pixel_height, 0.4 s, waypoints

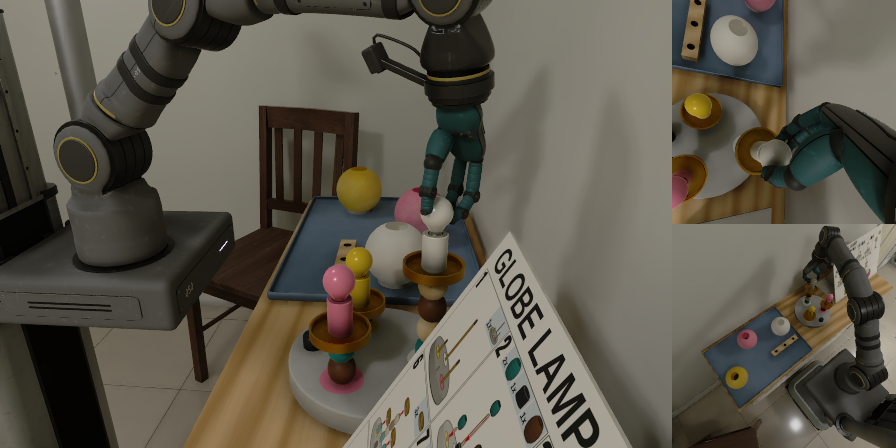R 105 186 496, -33 90 -30, 67 44 60, 26, tips 13 19 104, 18 58 105, 3 57 105. Base. Camera 410, -1 38 93, 100 3 0

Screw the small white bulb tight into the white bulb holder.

R438208224500616500485t502512498i499493499m500495499 B500500500
